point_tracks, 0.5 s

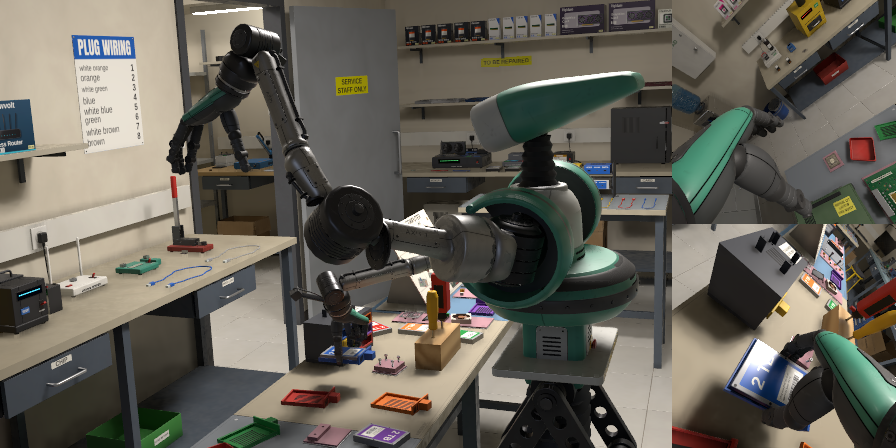R 26 319 2057, 5 98 19, 42 -19 89, 70, tips 15 4 125, 23 89 126, 7 90 125, -10 41 57, -22 40 52. L -204 -98 1397, 6 98 18, 91 2 -41, 96, tips 15 12 123, 21 -106 124, 4 -106 125, -13 -107 122, -28 -104 102. Base. Camera 763, -6 -98 -18
0: (343.2, 305.0, 2.035)
1: (338.0, 357.6, 2.017)
2: (352.8, 345.7, 2.097)
3: (0.015, 0.004, 0.125)
4: (0.023, 0.089, 0.126)
5: (0.007, 0.090, 0.125)
6: (-0.010, 0.041, 0.057)
7: (-0.022, 0.040, 0.052)
10: (207.7, 92.6, 1.375)
11: (243.6, 164.3, 1.373)
12: (185.0, 164.8, 1.421)
13: (0.015, 0.012, 0.123)
14: (0.021, -0.106, 0.124)
15: (0.004, -0.106, 0.125)
16: (-0.013, -0.107, 0.122)
17: (-0.028, -0.104, 0.102)
base: (0.000, 0.000, 0.000)

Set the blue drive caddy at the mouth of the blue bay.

0: (363.3, 265.8, 2.077)
1: (359.0, 316.1, 2.066)
2: (371.4, 307.7, 2.132)
3: (0.018, 0.047, 0.117)
4: (0.022, 0.064, 0.123)
5: (0.006, 0.070, 0.122)
6: (-0.011, 0.042, 0.056)
7: (-0.021, 0.040, 0.052)
10: (207.7, 92.7, 1.375)
11: (243.6, 164.4, 1.373)
12: (185.0, 164.9, 1.421)
